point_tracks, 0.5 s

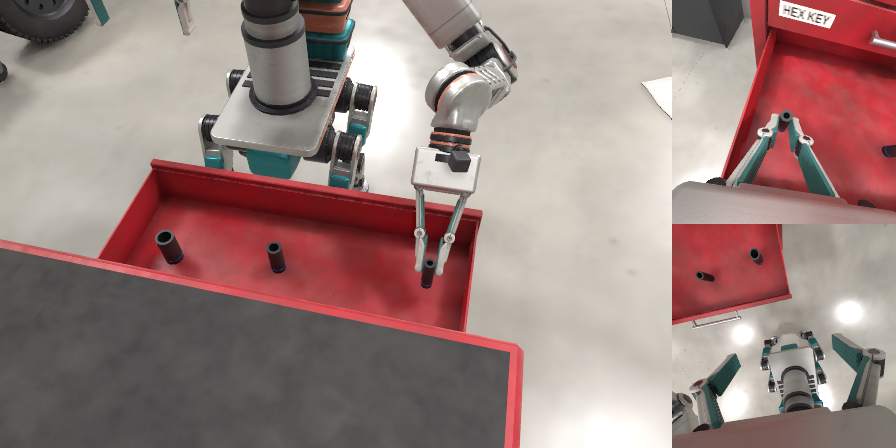R -309 -321 870, 5 61 79, -97 -17 19, 144. L 151 60 858, -13 98 17, -97 -16 19, 18. Camera 1527, -5 -61 -79
0: (117.7, -48.6, 0.775)
1: (191.2, 30.9, 0.855)
2: (100.7, 21.3, 0.886)
10: (441.6, 186.7, 0.838)
11: (417.4, 258.5, 0.862)
12: (441.0, 262.7, 0.855)

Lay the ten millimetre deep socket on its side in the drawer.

0: (117.7, -48.3, 0.776)
1: (191.2, 31.2, 0.855)
2: (100.6, 21.5, 0.886)
10: (439.3, 185.6, 0.836)
11: (420.7, 258.5, 0.858)
12: (433.4, 260.9, 0.853)
